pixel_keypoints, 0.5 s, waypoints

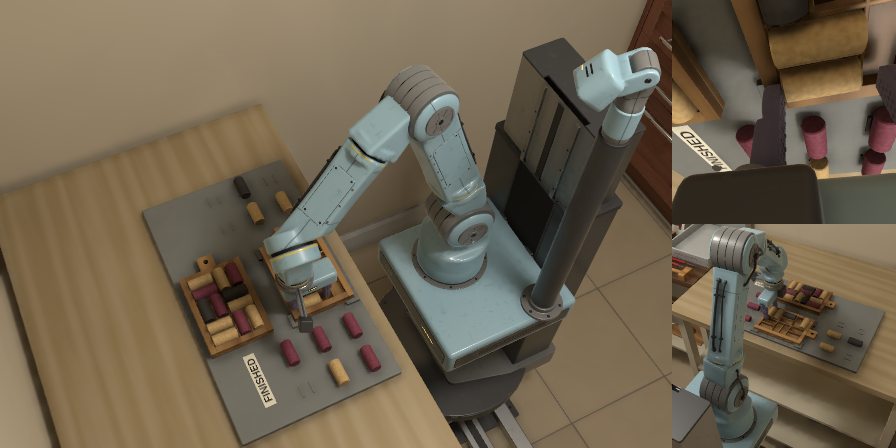R -75 149 1541, -1 55 83, 90 -37 25, 57. Camera 1408, 0 -56 -83

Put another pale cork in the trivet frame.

R461572474446637473480604478
